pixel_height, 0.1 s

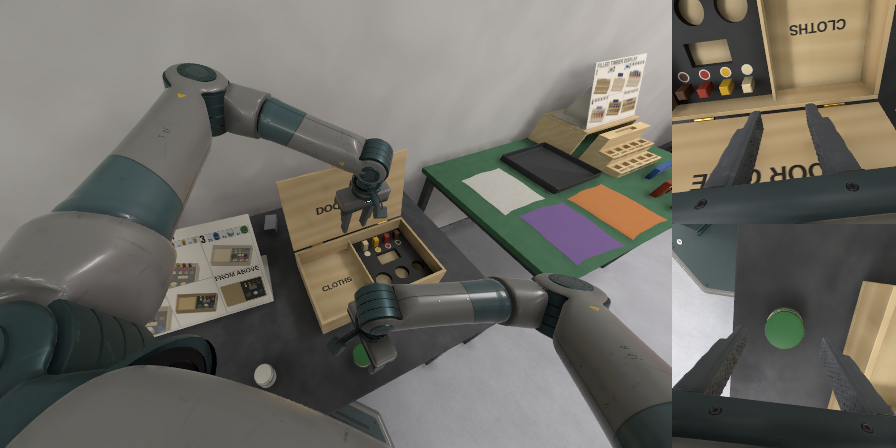R 72 664 167, 0 100 0, -39 0 92, 84. L 52 527 469, -9 97 21, -91 1 -42, 50. Base. Head 22 48. Camera 751, 0 75 67, 100 0 0

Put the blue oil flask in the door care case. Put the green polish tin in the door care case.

R364348087 L333223245497497500504 B500500500 E500500
